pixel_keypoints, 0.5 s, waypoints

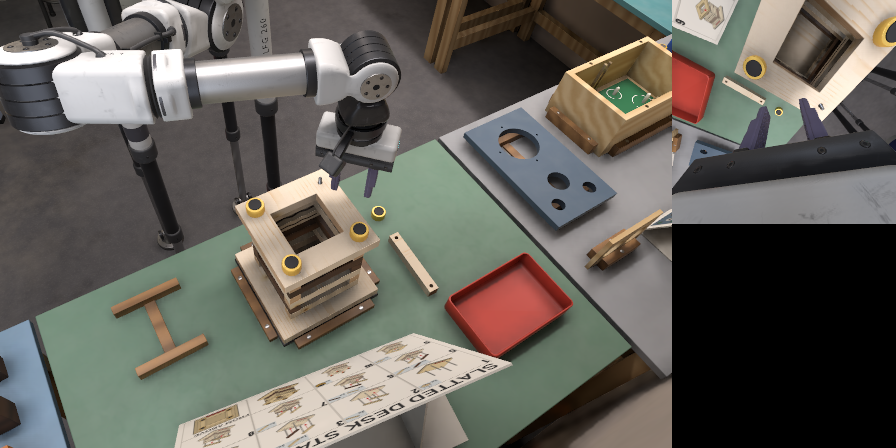R 25 -61 771, -6 56 83, -97 -23 8, 42. Base. Camera 841, 6 -56 -83

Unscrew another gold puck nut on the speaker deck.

R467441396474544391458494428 B499500500
